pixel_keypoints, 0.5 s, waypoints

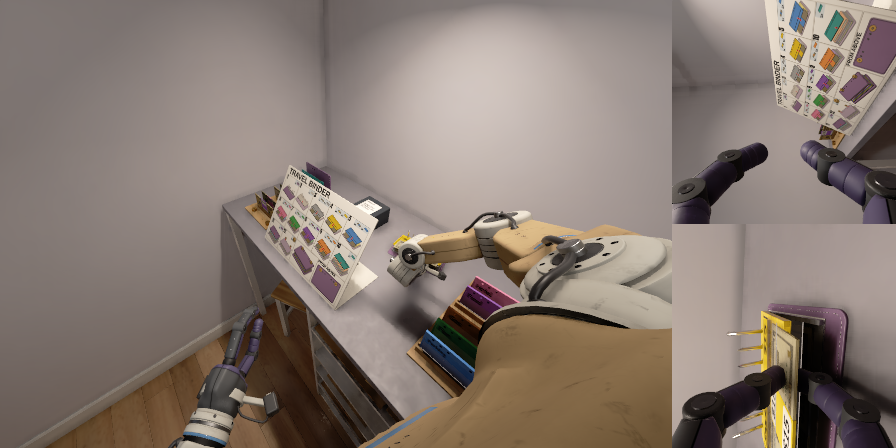R 310 119 854, 56 -1 83, -33 92 23, 0, tips 0 -6 145, 0 7 146. L -151 181 474, 15 -63 76, 0 77 64, 24, tips 0 21 146, 0 -20 146. Base. Head -40 39. Camera 670, 0 -77 -63

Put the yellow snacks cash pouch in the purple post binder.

R581553505590549509588558506t500528482i500457464 L388750500i500500500 B500500500 E501500
